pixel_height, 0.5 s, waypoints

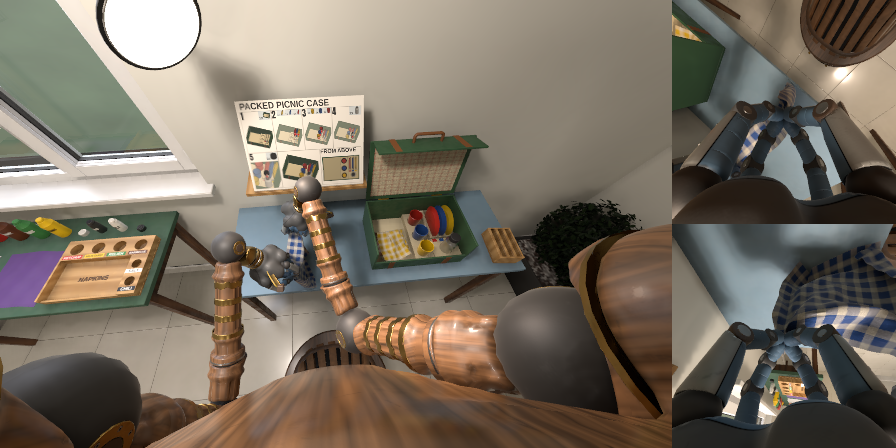R -168 772 478, -30 95 12, -67 -12 -74, 5, tips 0 -13 175, 11 1 173, 2 11 173, -8 -2 172. L -162 772 278, 39 92 7, -5 10 -99, 2, tips 0 11 174, 11 -1 175, 2 -11 174, -9 1 173. Base. Camera 1006, 0 84 54, 100 0 0

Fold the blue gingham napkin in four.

R295223259503497503495t500522485i470499476m498471478r527502479 L293271260503508499498t500478484i466501472m498532474r531499475 B500500500
